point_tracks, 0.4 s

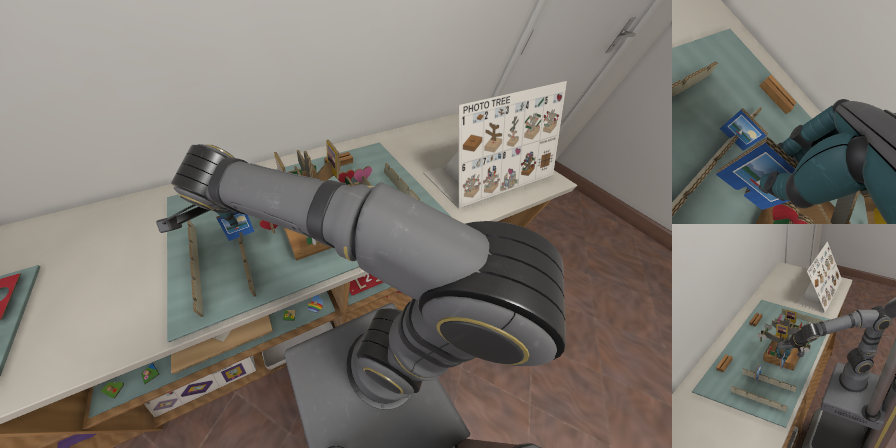R -209 -9 502, -1 63 77, -40 -71 58, 3, tips 13 32 104, 18 46 106, 3 48 105. Base. Head -23 51. Camera 577, 0 -63 -78
0: (210.1, 172.2, 0.409)
1: (233.7, 222.6, 0.496)
2: (232.0, 214.9, 0.509)
3: (0.013, 0.032, 0.104)
4: (0.018, 0.046, 0.106)
5: (0.003, 0.048, 0.105)
base: (0.000, 0.000, 0.000)
head: (-0.405, 0.888)

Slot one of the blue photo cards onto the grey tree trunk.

0: (245.7, 118.4, 0.369)
1: (265.0, 183.0, 0.456)
2: (262.6, 176.6, 0.468)
3: (0.013, 0.038, 0.102)
4: (0.017, 0.042, 0.105)
5: (0.003, 0.046, 0.104)
head: (-0.403, 0.887)
